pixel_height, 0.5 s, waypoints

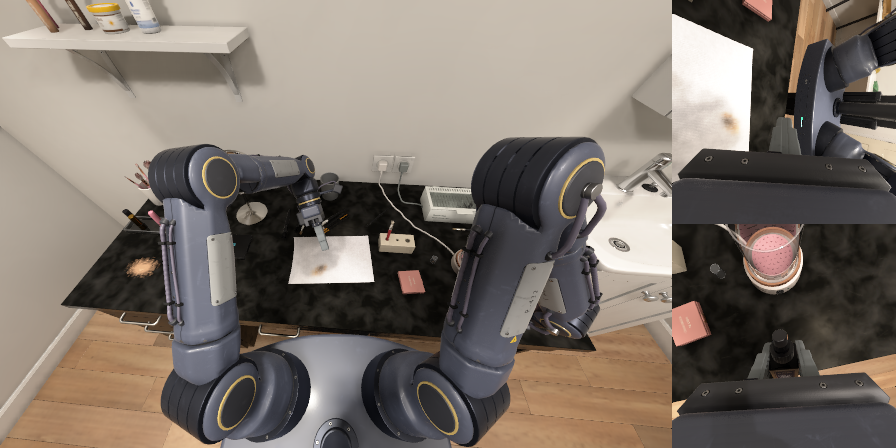R 430 619 201, 9 93 35, 98 -2 -22, 32. L -33 546 347, 31 67 -67, 0 -71 -71, 0. Head 0 52. Camera 710, 0 79 62, 100 0 0

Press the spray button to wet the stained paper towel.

R550312086535547474468 L324245164500500500501
